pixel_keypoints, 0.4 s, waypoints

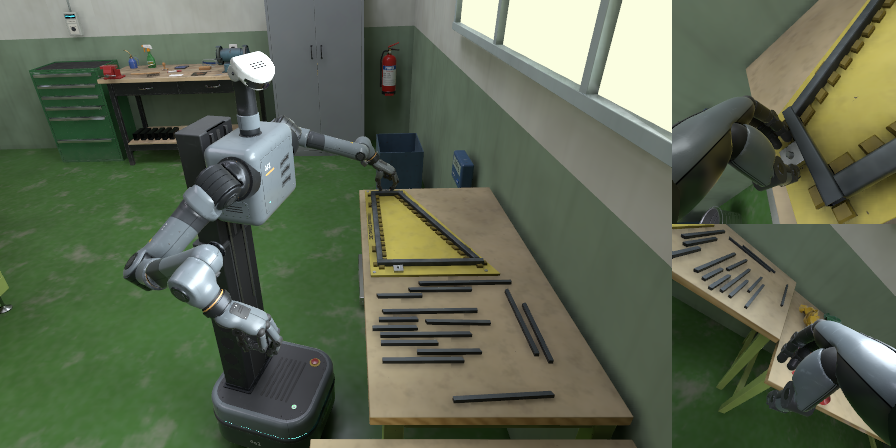R -173 274 990, 9 86 50, 99 -1 -16, 41, tips 17 18 124, 26 76 125, 6 76 125, -13 41 66. L 227 -162 1987, 5 86 51, -100 2 6, 33, tips 17 -21 124, 26 -70 125, 6 -70 125, -13 -42 57. Base. Camera 909, -4 -86 -51

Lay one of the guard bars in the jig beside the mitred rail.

R413619500409680500437681499t500500499i500501500r500500500 L550399476542437478557437476t500501500i500498500m500498500r500502507 B500500500
